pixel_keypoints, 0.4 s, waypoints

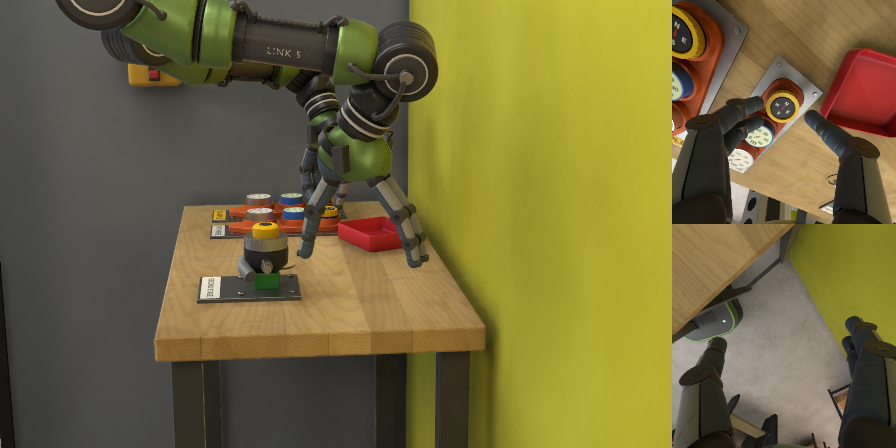R 29 31 1346, 7 97 23, 90 4 -43, 126, tips 0 -75 146, 12 74 147, -12 74 147. L -15 -49 2005, 0 97 25, 60 20 -77, 45, tips 0 32 146, 12 -30 147, -12 -30 147. Base. Camera 481, -1 -97 -23

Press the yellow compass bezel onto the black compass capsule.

R517390500 L492367500501471501480460501t500500500i500500501m500500500 B500500500
